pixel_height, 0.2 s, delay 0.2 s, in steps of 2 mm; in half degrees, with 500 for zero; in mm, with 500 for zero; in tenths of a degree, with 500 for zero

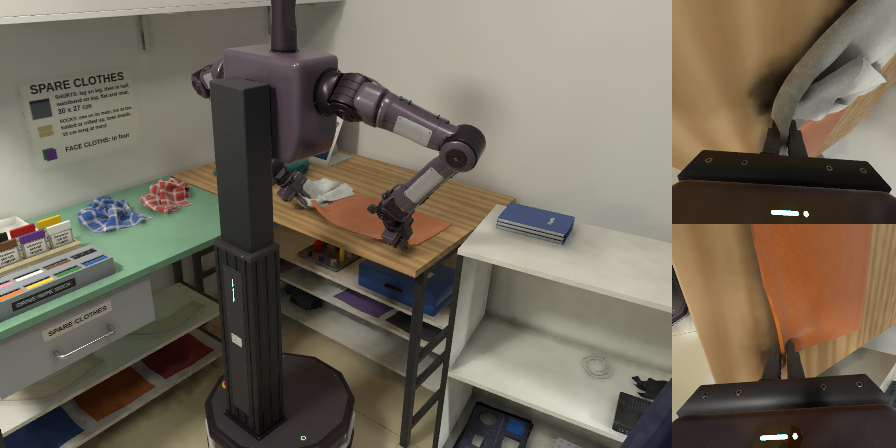R 234 836 1598, 31 82 49, 53 -57 62, 7. L -83 836 1910, 65 75 12, 54 -57 62, 9. Base. Camera 1661, 1 43 90, 100 -2 0

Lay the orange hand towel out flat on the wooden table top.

R401245414500500500511 L305200418500500499520 B500500500
